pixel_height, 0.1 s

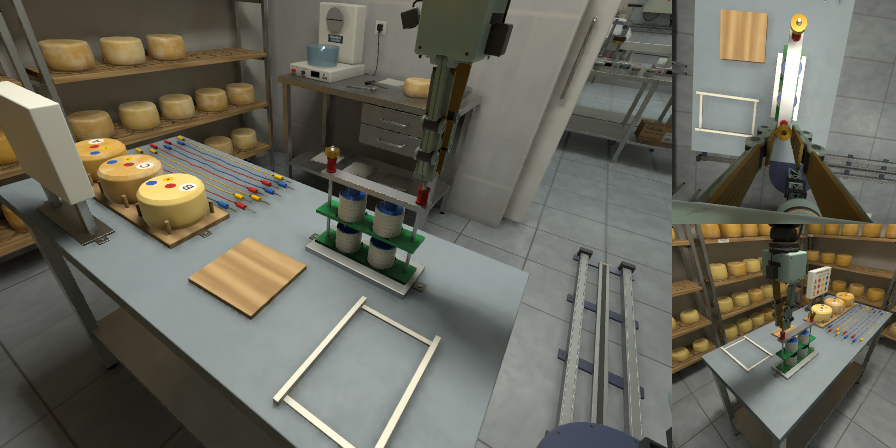R 172 225 526, 0 100 0, 57 0 82, 28. Base. Camera 496, 3 56 83, 100 -6 0

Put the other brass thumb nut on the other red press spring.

R429166261500500500495 B500500500
